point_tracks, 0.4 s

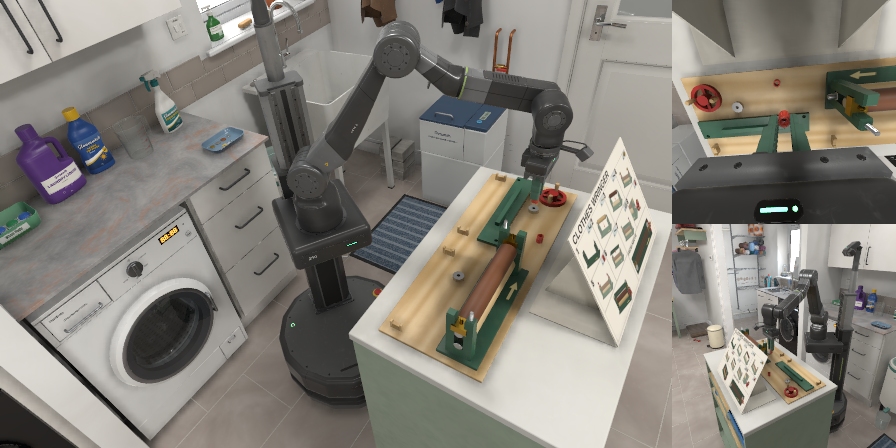R 508 -80 1117, 15 74 66, -59 60 -54, 16. Base. Camera 937, -15 -74 -66
0: (543.2, 151.4, 1.038)
1: (538.1, 187.4, 1.127)
2: (533.2, 195.4, 1.108)
base: (0.000, 0.000, 0.000)

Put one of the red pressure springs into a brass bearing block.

0: (528.9, 162.3, 0.975)
1: (523.5, 201.6, 1.059)
2: (520.4, 206.4, 1.048)
